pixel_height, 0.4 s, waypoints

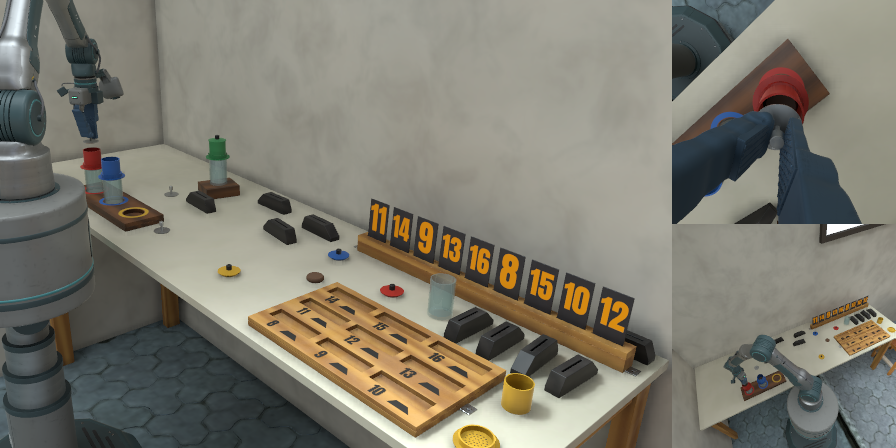R -726 541 2015, 1 100 0, 25 -1 97, 11. Base. Camera 740, 1 37 93, 100 -3 0

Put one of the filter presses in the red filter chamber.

R091136191500500501498 B500500500
